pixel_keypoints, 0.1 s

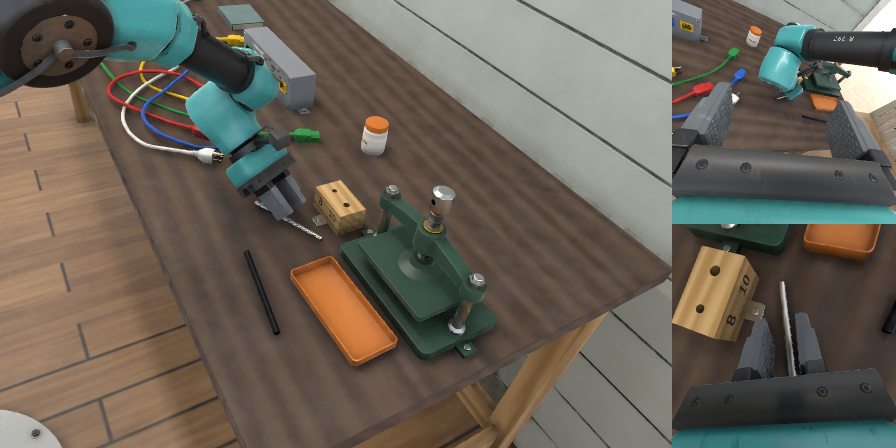R -79 -31 877, 57 81 16, -55 52 -65, 24. L -378 -266 742, 93 7 35, 30 42 -86, 94. Camera 614, 11 -73 -67

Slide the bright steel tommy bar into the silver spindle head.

R410391507462471506445490507 L136188500
